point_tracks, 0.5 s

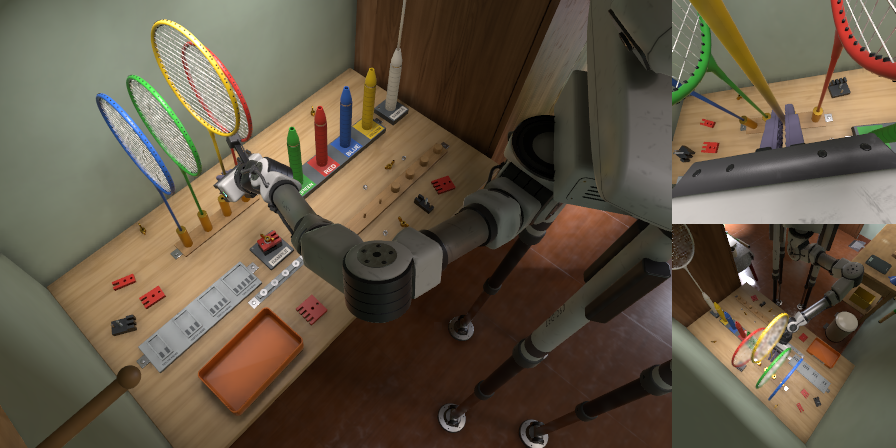R -255 -106 1099, -59 -8 80, 63 -66 40, 6. Base. Camera 1092, 0 -52 -85
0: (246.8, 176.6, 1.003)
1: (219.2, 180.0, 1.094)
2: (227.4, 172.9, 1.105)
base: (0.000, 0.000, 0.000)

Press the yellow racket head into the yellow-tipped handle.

0: (292.0, 156.6, 0.933)
1: (256.7, 164.4, 1.020)
2: (262.4, 158.2, 1.029)
